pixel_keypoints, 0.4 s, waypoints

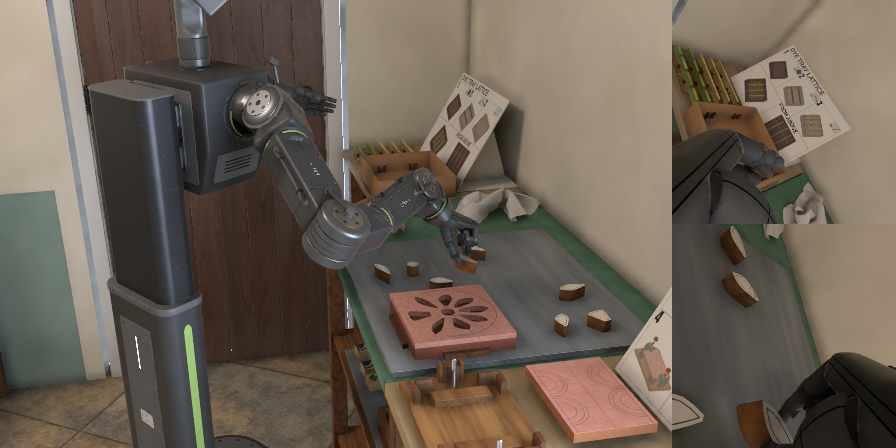R 268 72 1691, 25 96 13, 75 -28 60, 6, tips 13 27 104, 13 53 105, 6 38 53, -8 35 47, -18 35 43. L -26 -323 2102, 91 27 -32, -35 4 -94, 81, tips 13 10 103, 18 -89 104, 3 -89 105, -11 -90 102, -24 -88 86. Base. Camera 811, -3 -93 -38

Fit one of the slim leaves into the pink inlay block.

R571494454582582455588577453t501511496i502488496m500500500r500499501l500500501 L449300500482312500496318500 B500500500
